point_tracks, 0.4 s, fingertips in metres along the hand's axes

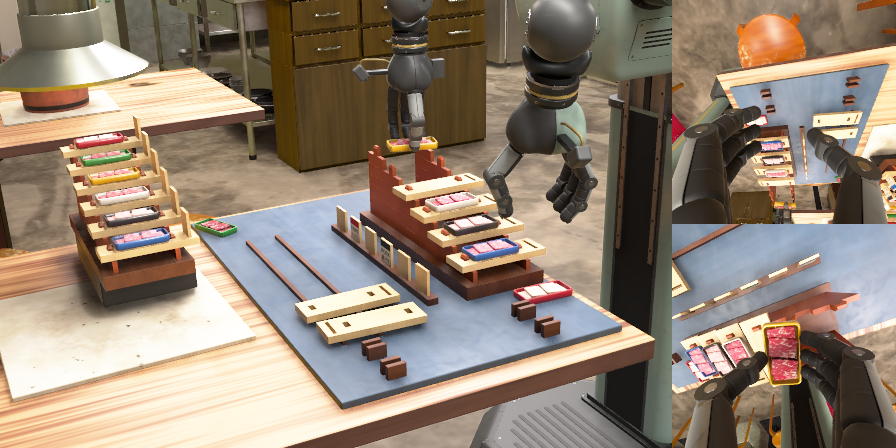R 130 -150 1553, 5 93 35, -13 -35 93, 36, tips 0 -28 145, 23 26 146, 0 26 146, -23 26 147. L 246 -26 1120, 0 82 58, -98 11 -15, 53, tips 0 36 144, 23 -34 146, 0 -34 146, -23 -34 146. Base. Camera 616, -5 -93 -35
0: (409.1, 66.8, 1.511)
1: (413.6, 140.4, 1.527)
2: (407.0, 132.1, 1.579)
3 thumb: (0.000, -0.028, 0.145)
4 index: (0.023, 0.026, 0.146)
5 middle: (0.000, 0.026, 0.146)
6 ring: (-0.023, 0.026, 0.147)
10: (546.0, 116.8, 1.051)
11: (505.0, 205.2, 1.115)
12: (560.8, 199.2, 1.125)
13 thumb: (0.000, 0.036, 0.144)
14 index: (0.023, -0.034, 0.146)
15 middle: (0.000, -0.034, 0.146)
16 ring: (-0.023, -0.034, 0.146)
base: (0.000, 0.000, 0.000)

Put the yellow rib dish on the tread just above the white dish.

0: (431.0, 91.8, 1.498)
1: (437.8, 164.1, 1.522)
2: (426.1, 158.1, 1.558)
3 thumb: (0.000, -0.016, 0.141)
4 index: (0.023, 0.020, 0.144)
5 middle: (0.000, 0.019, 0.144)
6 ring: (-0.023, 0.018, 0.145)
10: (546.0, 116.8, 1.051)
11: (504.9, 205.2, 1.115)
12: (560.9, 199.2, 1.125)
14 index: (0.023, -0.035, 0.146)
15 middle: (0.000, -0.035, 0.146)
16 ring: (-0.023, -0.033, 0.146)
